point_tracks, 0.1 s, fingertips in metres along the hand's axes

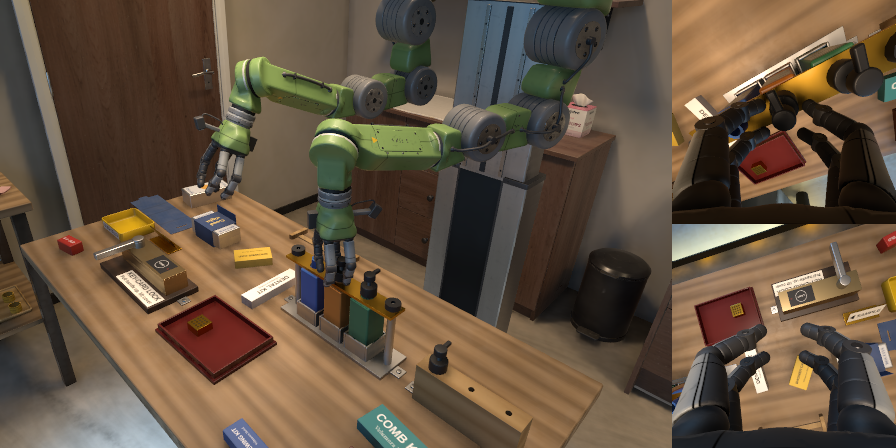R -269 -80 1064, -40 90 16, -52 -36 77, 37, tips 18 -26 146, 18 26 146, -18 26 146, -18 -26 146. L -6 92 936, -2 88 47, 28 46 -85, 38, tips 18 27 146, 18 -27 146, -18 -26 146, -18 26 146. Base. Camera 1496, 3 -88 -47
0: (232.2, 135.6, 1.045)
1: (216.7, 190.7, 1.042)
2: (208.2, 182.8, 1.086)
3 thumb: (0.018, -0.026, 0.146)
4 index: (0.018, 0.026, 0.146)
5 middle: (-0.018, 0.026, 0.146)
6 ring: (-0.018, -0.026, 0.146)
10: (333.3, 215.5, 0.880)
11: (336.2, 279.2, 0.912)
12: (328.1, 263.0, 0.961)
13 thumb: (0.018, 0.027, 0.146)
14 index: (0.018, -0.027, 0.146)
15 middle: (-0.018, -0.026, 0.146)
16 ring: (-0.018, 0.026, 0.146)
base: (0.000, 0.000, 0.000)

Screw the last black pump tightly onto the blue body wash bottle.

4 index: (0.018, 0.027, 0.146)
10: (333.3, 213.1, 0.877)
11: (336.3, 277.0, 0.909)
12: (328.2, 260.9, 0.958)
13 thumb: (0.019, 0.027, 0.147)
15 middle: (-0.018, -0.027, 0.146)
16 ring: (-0.018, 0.027, 0.146)
